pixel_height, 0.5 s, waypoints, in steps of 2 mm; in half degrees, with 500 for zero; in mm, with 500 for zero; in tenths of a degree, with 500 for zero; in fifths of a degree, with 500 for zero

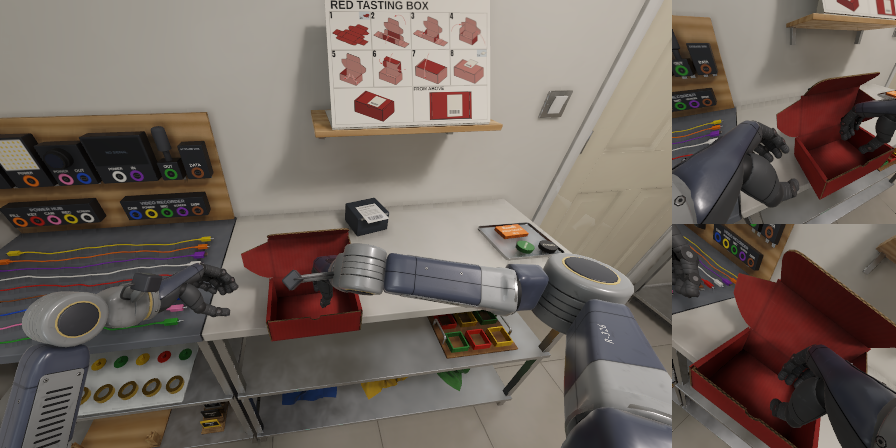R -32 486 403, -14 99 4, -27 -8 96, 29, tips 15 25 124, 21 69 125, 4 69 125, -12 70 122, -27 72 109. L -220 442 355, 60 78 14, 6 14 -99, 40, tips 15 -20 124, 21 -74 125, 4 -74 125, -13 -75 122, -27 -77 109. Base. Head -7 36. Camera 1396, 0 58 81, 100 0 0

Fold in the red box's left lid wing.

R321309417495500492501t499499500i500500500m500500500r500500500l500500500 L228260481509498450501t500500500i500501500m500501500r500500500l500501500 B500500500
